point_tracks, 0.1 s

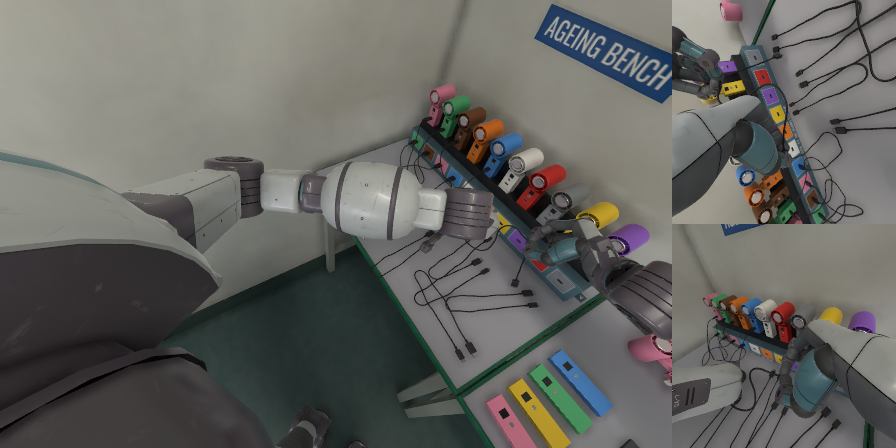R 430 40 648, -43 9 90, 71 -58 39, 0, tips 24 43 133, 30 59 133, 9 56 79. L 316 -41 743, -1 -40 92, -88 -43 -20, 0, tips 21 -47 153, 25 -69 155, 9 -56 78. Base. Camera 743, 0 -57 -82
0: (594.2, 239.1, 0.540)
1: (526.0, 243.8, 0.644)
2: (530.0, 238.4, 0.652)
3: (0.024, 0.043, 0.133)
4: (0.030, 0.059, 0.133)
5: (0.009, 0.056, 0.079)
10: (480.3, 226.5, 0.634)
11: (455.3, 205.3, 0.741)
12: (461.5, 208.8, 0.745)
13: (0.021, -0.047, 0.153)
14: (0.025, -0.069, 0.155)
15: (0.009, -0.056, 0.078)
base: (0.000, 0.000, 0.000)

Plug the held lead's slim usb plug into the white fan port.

0: (585.3, 241.3, 0.574)
1: (520.9, 243.2, 0.677)
2: (524.9, 238.1, 0.684)
3: (0.025, 0.052, 0.128)
4: (0.030, 0.054, 0.130)
10: (476.4, 229.5, 0.649)
11: (460.7, 200.9, 0.746)
12: (465.4, 205.9, 0.752)
13: (0.023, -0.062, 0.148)
14: (0.027, -0.053, 0.149)
